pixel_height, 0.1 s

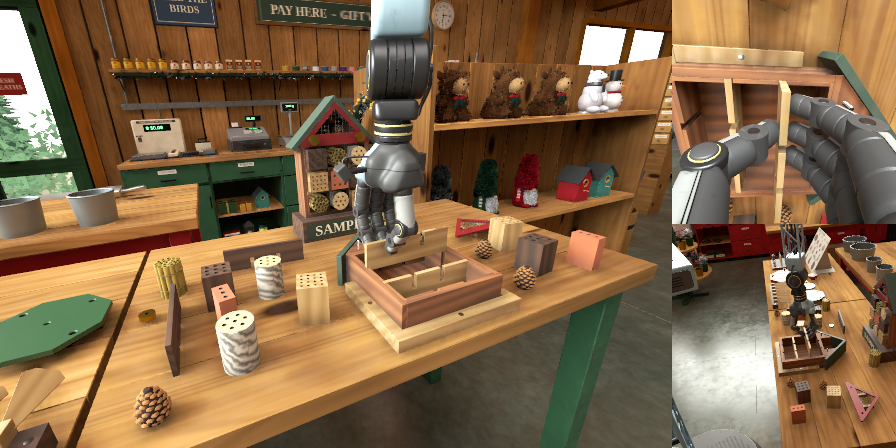R 84 217 523, -2 100 9, -39 -9 92, 2, tips 0 -15 175, 30 11 178, 0 11 178, -30 10 178. Base. Camera 325, -2 33 94, 100 5 0

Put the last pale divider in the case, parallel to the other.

R387244096500500501498t500522490i500489495m500489495r500488495 B500500500
